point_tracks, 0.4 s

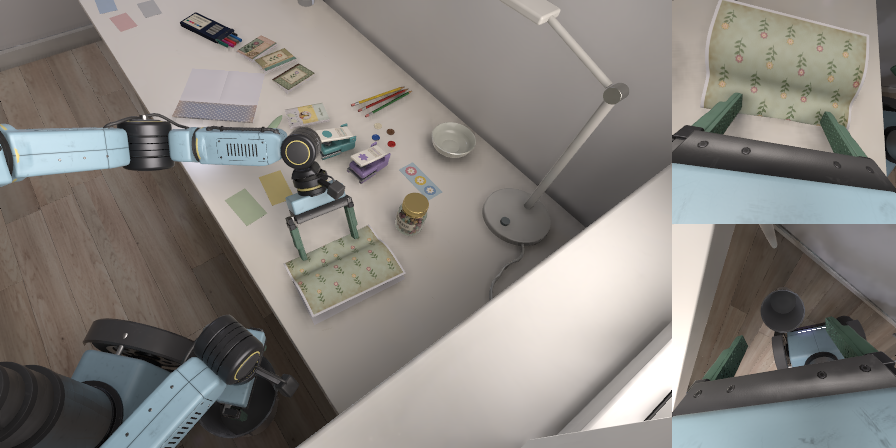R -154 280 722, -4 53 85, -18 83 -53, 110. L -15 40 846, 24 89 39, -89 36 -27, 110. Camera 758, 4 -53 -85
0: (238.8, 362.9, 0.621)
1: (259.8, 342.8, 0.757)
2: (238.7, 417.7, 0.688)
10: (312.7, 189.5, 0.800)
11: (299.6, 253.7, 0.829)
12: (354.8, 230.7, 0.864)

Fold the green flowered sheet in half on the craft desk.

0: (238.7, 362.9, 0.621)
1: (259.7, 342.8, 0.757)
2: (238.6, 417.6, 0.688)
10: (312.7, 191.1, 0.803)
11: (299.8, 255.0, 0.832)
12: (354.6, 231.9, 0.867)
